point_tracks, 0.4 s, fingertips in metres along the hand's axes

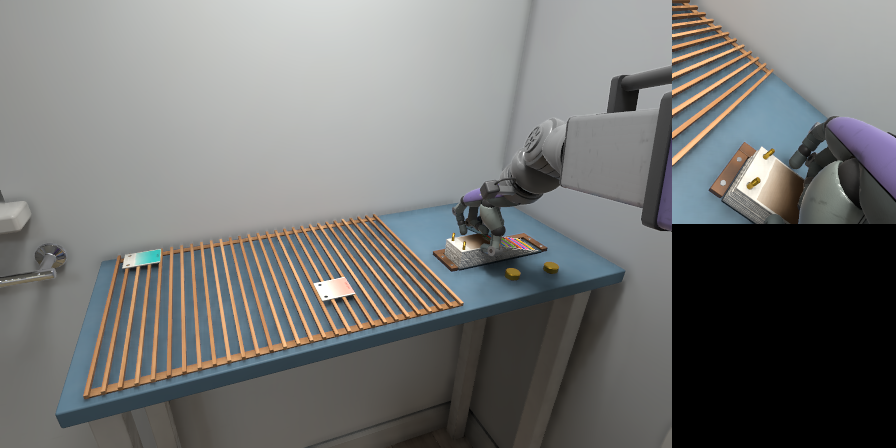R 241 36 726, -1 90 45, -32 -43 85, 25, tips 16 17 107, 16 79 105, 7 36 84, -9 31 76, -18 32 68. Base. Camera 396, -1 -89 -45
0: (484.5, 179.0, 0.672)
1: (480.4, 249.7, 0.707)
2: (465.0, 237.6, 0.745)
3 thumb: (0.016, 0.017, 0.107)
4 index: (0.016, 0.079, 0.105)
5 middle: (0.007, 0.036, 0.084)
6 ring: (-0.009, 0.031, 0.076)
7 little: (-0.018, 0.032, 0.068)
base: (0.000, 0.000, 0.000)

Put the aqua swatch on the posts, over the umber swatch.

0: (485.0, 173.3, 0.669)
1: (481.1, 244.7, 0.703)
2: (465.3, 232.7, 0.741)
3 thumb: (0.015, 0.017, 0.107)
5 middle: (0.007, 0.036, 0.086)
6 ring: (-0.009, 0.031, 0.078)
7 little: (-0.018, 0.033, 0.070)
